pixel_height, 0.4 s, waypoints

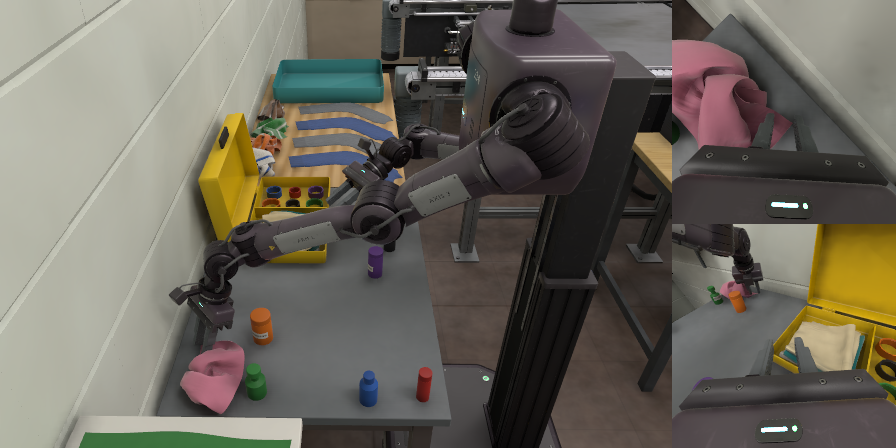R -14 763 1141, -76 42 -50, -55 0 84, 30. L -302 889 790, -28 93 -23, -64 0 77, 28. Base. Camera 905, -1 59 81, 100 2 0

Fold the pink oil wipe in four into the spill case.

R335203142 L202345012500500500496 B500500500
